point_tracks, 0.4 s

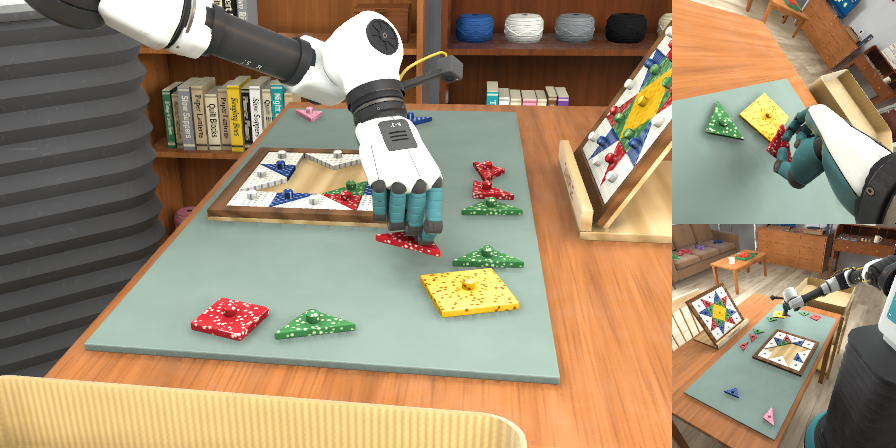R 86 19 869, 3 92 39, 34 36 -87, 3, tips 17 34 106, 18 58 108, 7 44 65, -10 41 58, -21 41 53. Base. Camera 414, -3 -92 -39
0: (413.2, 136.4, 0.823)
1: (407.8, 236.3, 0.879)
2: (416.4, 243.9, 0.859)
3: (0.017, 0.034, 0.106)
4: (0.018, 0.058, 0.108)
5: (0.007, 0.044, 0.065)
6: (-0.010, 0.041, 0.058)
7: (-0.021, 0.041, 0.053)
base: (0.000, 0.000, 0.000)

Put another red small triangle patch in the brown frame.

0: (410.9, 108.7, 0.928)
1: (404.0, 200.1, 0.982)
2: (416.3, 204.0, 0.969)
3: (0.018, 0.037, 0.105)
4: (0.019, 0.053, 0.106)
7: (-0.021, 0.041, 0.052)
base: (0.000, 0.000, 0.001)
